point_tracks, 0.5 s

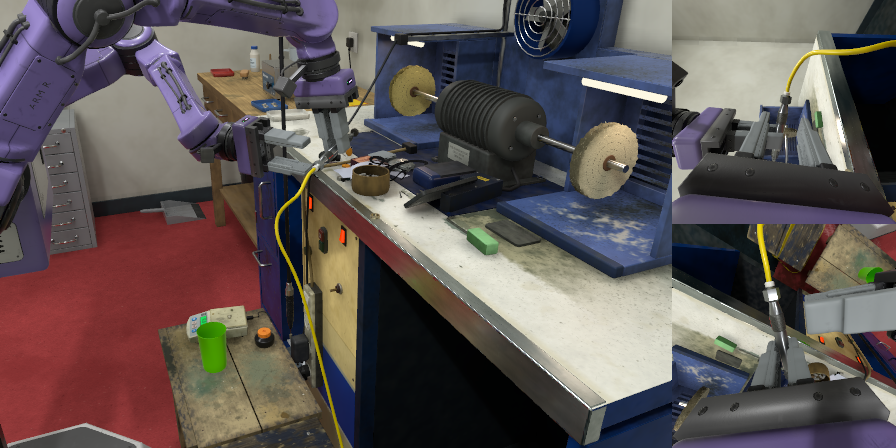R 1 -137 970, 20 86 48, -87 -7 49, 15. L -58 -116 958, 89 22 -40, 4 83 56, 40. Camera 1301, 1 -91 -41
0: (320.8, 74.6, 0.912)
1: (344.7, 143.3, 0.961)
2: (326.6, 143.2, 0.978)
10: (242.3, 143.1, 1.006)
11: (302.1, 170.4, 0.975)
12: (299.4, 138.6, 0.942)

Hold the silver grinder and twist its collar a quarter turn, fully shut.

0: (320.6, 74.2, 0.912)
1: (340.6, 143.0, 0.964)
2: (330.3, 143.0, 0.974)
10: (262.0, 145.4, 0.989)
11: (323.6, 171.1, 0.955)
12: (321.5, 142.0, 0.925)
